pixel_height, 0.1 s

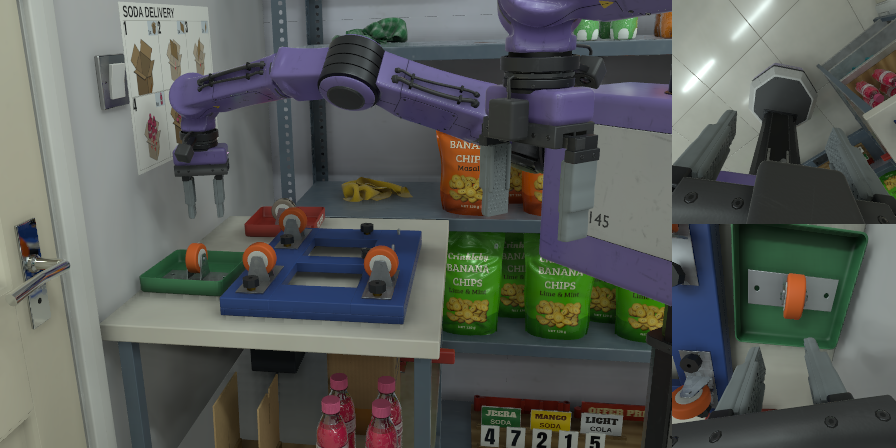R -255 323 1221, -1 100 6, -100 0 -7, 41. L 186 182 634, 0 100 0, -48 0 88, 94. Base. Camera 447, -1 28 96, 100 3 0

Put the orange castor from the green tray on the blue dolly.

R193218117495525500503 L531213265 B500500500
